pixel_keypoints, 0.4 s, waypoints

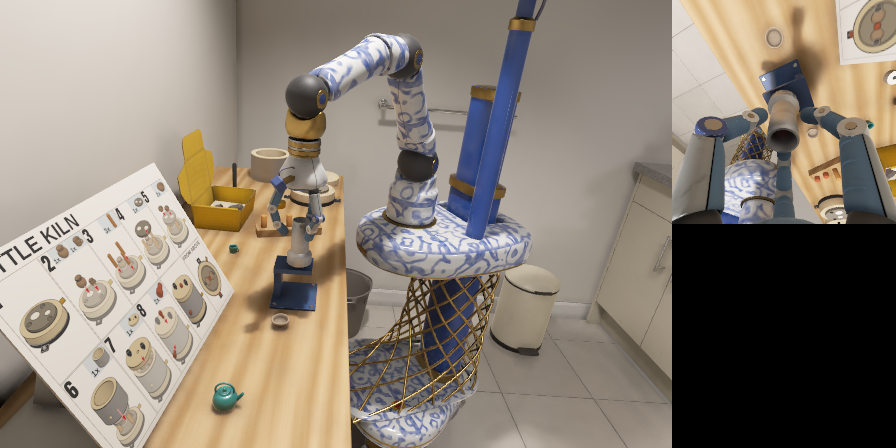R -70 9 867, -8 91 40, -59 -36 72, 43, tips 0 -30 146, 26 15 147, -26 15 146. Base. Camera 1368, 8 -91 -40

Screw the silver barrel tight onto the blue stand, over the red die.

R467417501481507527446502475t500500500i501501500m499500500 B500500500
